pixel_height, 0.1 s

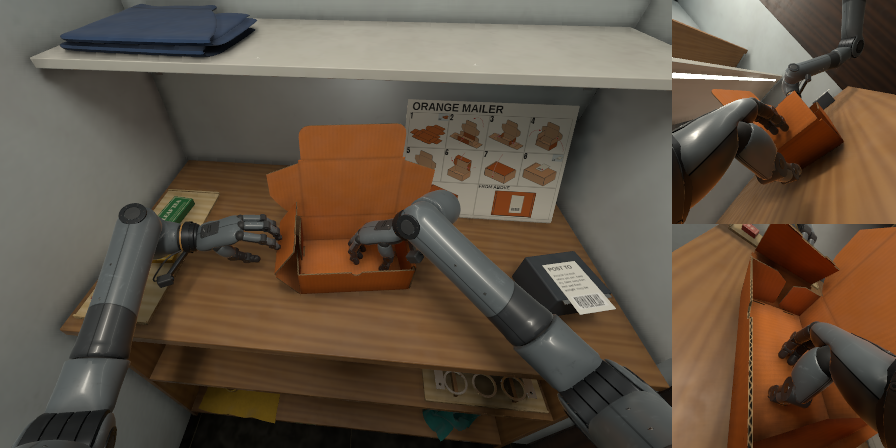R 80 578 439, -2 100 -2, -89 -1 46, 45, tips 17 16 123, 26 77 125, 6 77 125, -15 78 121. L -160 519 426, 70 70 15, -70 71 -6, 59, tips 17 -13 124, 27 -85 125, 6 -92 124, -16 -88 121. Base. Head 0 46. Camera 597, 0 71 70, 100 0 0

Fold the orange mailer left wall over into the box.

R369264008498500500501t501504500i500500500m500508502r500499500 L278247083501500489489t500494500i500504500m500507500r501506500 B500500500
